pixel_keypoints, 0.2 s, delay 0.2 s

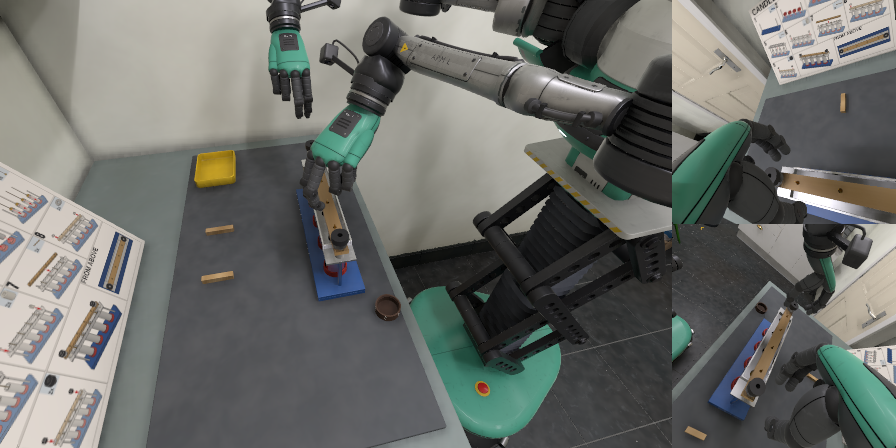R -72 -247 691, 0 71 71, 19 70 -69, 37, tips 15 20 124, 24 73 125, 6 73 125, -10 41 66, -21 39 60. L -7 -56 541, 0 70 71, 68 -52 52, 57, tips 15 -11 125, 24 -83 125, 6 -82 125, -10 -40 66, -21 -39 60. Base. Camera 551, 0 -70 -71

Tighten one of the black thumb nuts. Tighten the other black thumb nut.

R469246484463331481483347490t500500500i500500500m500500500r500499500l500500500 L503382409508460438496511407t500501500i500499500m500500499r500500500l500500500 B500500500
